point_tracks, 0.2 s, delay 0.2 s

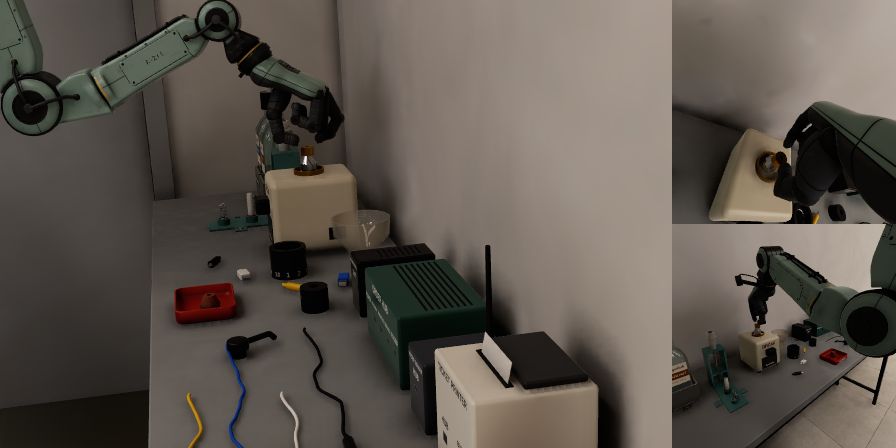R -48 -138 1751, 11 95 28, 99 -7 -16, 14, tips 16 32 129, 24 77 131, 8 54 76, -13 51 68. Camera 528, -6 -96 -27
0: (299.3, 76.0, 1.718)
1: (297.9, 145.0, 1.754)
2: (317.1, 143.5, 1.748)
3: (0.016, 0.032, 0.129)
4: (0.024, 0.077, 0.131)
5: (0.008, 0.054, 0.076)
6: (-0.013, 0.051, 0.068)

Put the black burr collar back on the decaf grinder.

0: (288.4, 57.7, 1.708)
1: (296.2, 127.3, 1.745)
2: (317.6, 122.3, 1.738)
3: (0.022, 0.030, 0.129)
4: (0.023, 0.084, 0.130)
5: (0.008, 0.053, 0.089)
6: (-0.013, 0.049, 0.079)
